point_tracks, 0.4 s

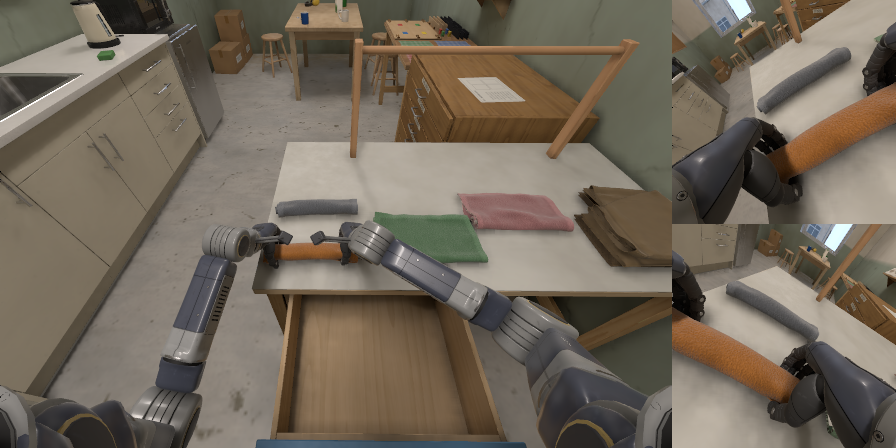R 21 76 734, -16 63 76, -1 -77 63, 46, tips 15 16 124, 21 77 125, 4 77 126, -13 78 122, -27 88 110. L -162 79 735, 15 63 76, 1 77 -64, 54, tips 15 -8 124, 21 -75 125, 4 -77 125, -13 -77 121, -28 -76 109. Base. Head 0 48. Camera 1415, 0 -67 -74
0: (351.4, 223.5, 0.643)
1: (342.7, 260.8, 0.713)
2: (342.1, 240.8, 0.755)
3: (0.015, 0.016, 0.124)
4: (0.021, 0.077, 0.125)
5: (0.004, 0.077, 0.126)
6: (-0.013, 0.078, 0.122)
7: (-0.027, 0.088, 0.110)
10: (260.6, 224.0, 0.644)
11: (274.7, 262.7, 0.711)
12: (278.3, 240.6, 0.759)
13: (0.015, -0.008, 0.124)
14: (0.021, -0.075, 0.125)
15: (0.004, -0.077, 0.125)
16: (-0.013, -0.077, 0.121)
17: (-0.028, -0.076, 0.109)
base: (0.000, 0.000, 0.000)
head: (0.000, 0.838)

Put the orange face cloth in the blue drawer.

0: (351.3, 223.9, 0.644)
1: (342.6, 259.0, 0.719)
2: (342.2, 243.1, 0.752)
3: (0.015, 0.022, 0.124)
4: (0.021, 0.069, 0.125)
5: (0.004, 0.067, 0.126)
6: (-0.013, 0.070, 0.122)
7: (-0.027, 0.090, 0.109)
10: (260.7, 224.7, 0.645)
11: (275.4, 259.2, 0.721)
12: (277.8, 244.4, 0.752)
13: (0.015, -0.016, 0.124)
14: (0.021, -0.070, 0.125)
15: (0.004, -0.072, 0.125)
16: (-0.013, -0.069, 0.121)
17: (-0.028, -0.068, 0.109)
head: (0.001, 0.838)
